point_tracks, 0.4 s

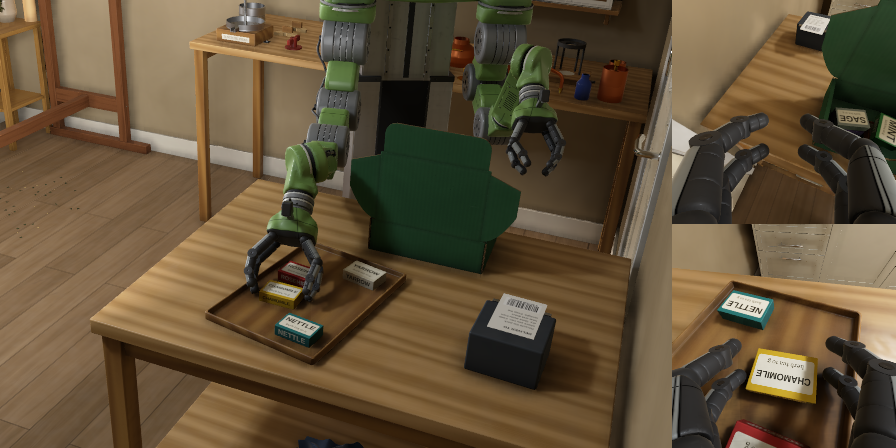R -100 114 1439, -17 91 -37, -98 -13 13, 85, tips 18 -51 147, 18 51 147, -18 50 146, -18 -51 146. L 420 -123 1672, -5 92 -38, -100 -6 0, 31, tips 18 23 147, 18 -24 147, -18 -24 147, -18 24 147. Base. Camera 808, 5 -88 -46
0: (292.4, 225.6, 1.484)
1: (308.3, 290.4, 1.432)
2: (251.6, 282.3, 1.446)
3: (0.018, -0.051, 0.147)
4: (0.018, 0.051, 0.147)
5: (-0.018, 0.050, 0.146)
6: (-0.018, -0.051, 0.146)
10: (533.0, 114.3, 1.717)
11: (523.3, 163.6, 1.672)
12: (547.6, 165.0, 1.672)
13: (0.018, 0.023, 0.147)
14: (0.018, -0.024, 0.147)
15: (-0.018, -0.024, 0.147)
16: (-0.018, 0.024, 0.147)
base: (0.000, 0.000, 0.000)

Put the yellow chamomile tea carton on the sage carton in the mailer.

0: (292.2, 225.5, 1.484)
1: (303.8, 289.7, 1.433)
2: (255.6, 282.8, 1.445)
3: (0.018, -0.044, 0.147)
4: (0.018, 0.043, 0.147)
5: (-0.018, 0.043, 0.146)
6: (-0.018, -0.043, 0.146)
10: (532.9, 114.2, 1.717)
11: (523.2, 163.5, 1.672)
12: (547.6, 164.9, 1.672)
13: (0.018, 0.024, 0.147)
14: (0.018, -0.024, 0.146)
15: (-0.018, -0.024, 0.146)
16: (-0.018, 0.024, 0.146)
